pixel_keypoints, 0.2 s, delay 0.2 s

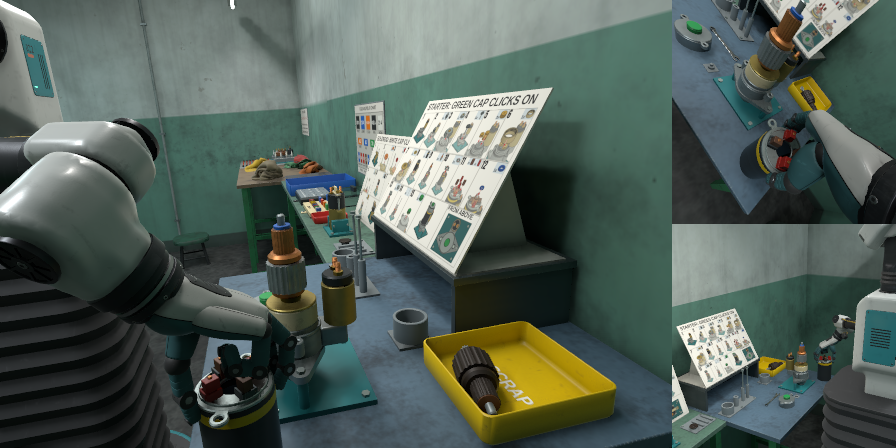R -101 164 404, 7 97 25, 80 -20 56, 69, tips 16 9 125, 25 93 125, 6 92 125, -10 40 60, -21 40 55. Base. Camera 361, -7 -96 -25

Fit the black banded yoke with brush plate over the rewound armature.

R377555488357755500429706480t503541490i498476499m500479497r500501497l500501497 B500500500
